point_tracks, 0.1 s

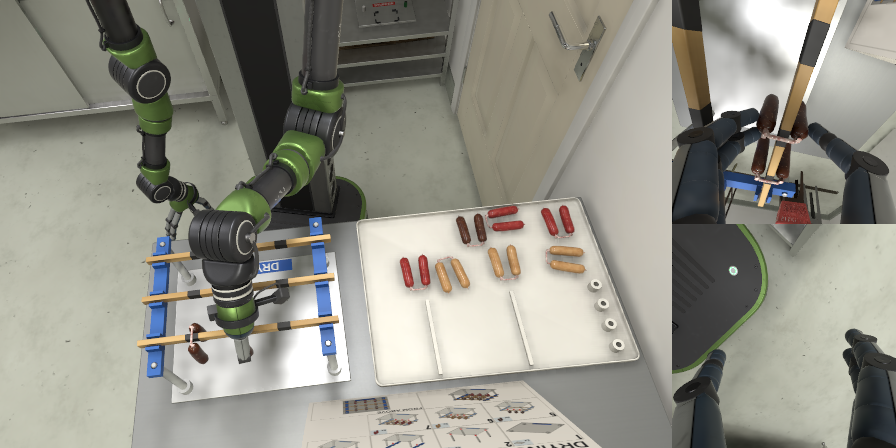R -451 -8 1582, -6 60 80, -70 55 -46, 126, tips 0 -75 146, 12 74 147, -12 74 147. L -168 189 886, -11 50 86, 26 85 -46, 51, tips 0 35 145, 12 -35 147, -12 -33 147. Base. Camera 1820, -6 -50 -87
0: (182.8, 195.6, 1.486)
1: (208.9, 207.9, 1.616)
2: (169.8, 233.5, 1.549)
3: (0.000, -0.075, 0.146)
4: (0.012, 0.074, 0.147)
5: (-0.012, 0.074, 0.147)
10: (234.8, 306.6, 0.783)
11: (242.1, 351.3, 0.870)
12: (235.2, 312.4, 0.903)
13: (0.000, 0.035, 0.145)
14: (0.012, -0.035, 0.147)
15: (-0.012, -0.033, 0.147)
base: (0.000, 0.000, 0.000)

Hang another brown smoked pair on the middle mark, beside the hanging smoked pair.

0: (182.9, 195.5, 1.486)
1: (209.0, 207.9, 1.616)
2: (169.9, 233.5, 1.548)
10: (234.7, 306.5, 0.783)
11: (242.3, 352.4, 0.868)
12: (235.0, 311.3, 0.903)
13: (0.000, 0.037, 0.145)
14: (0.012, -0.038, 0.147)
15: (-0.012, -0.035, 0.147)
